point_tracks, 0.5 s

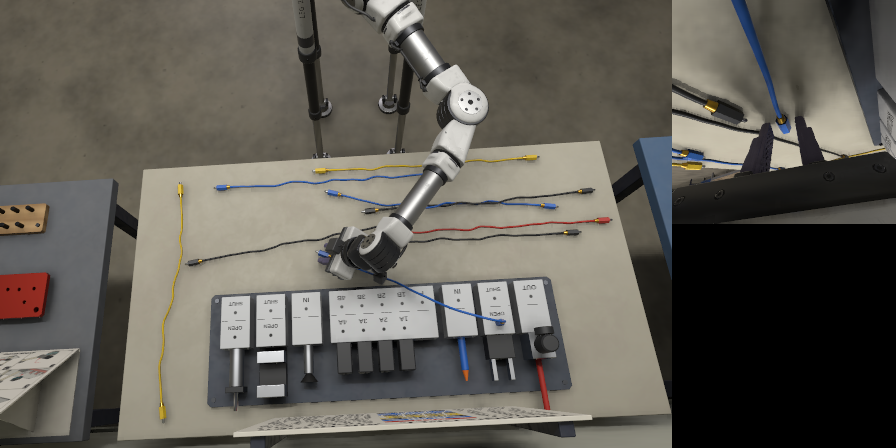R -23 72 1132, -49 8 87, -38 88 -29, 28. Base. Camera 1110, -4 -33 -94
0: (351.6, 251.9, 1.028)
1: (329.3, 244.1, 1.139)
2: (321.6, 262.1, 1.125)
base: (0.000, 0.000, 0.000)

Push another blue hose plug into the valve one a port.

0: (351.7, 252.5, 1.031)
1: (327.4, 249.9, 1.139)
2: (324.1, 257.4, 1.133)
